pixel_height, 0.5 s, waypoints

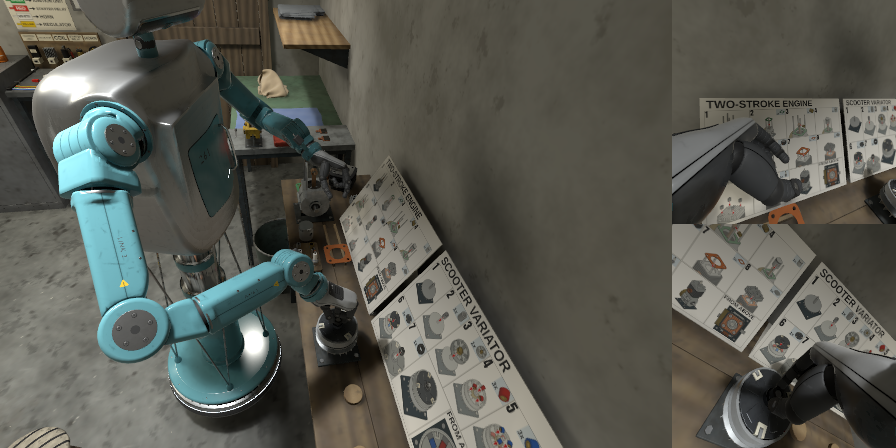R 46 718 473, 0 100 0, 100 0 -1, 5, tips 15 33 124, 16 61 126, 7 44 63. L 38 605 821, 14 67 -73, -98 0 -19, 15, tips 15 -26 124, 15 -69 125, 6 -44 74. Base. Camera 836, 4 66 75, 100 -6 0

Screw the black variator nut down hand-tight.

R337318118500567500495t502514495i502485494m500501500 L336193231500500500499t500500500i500500500m500500500 B500500500
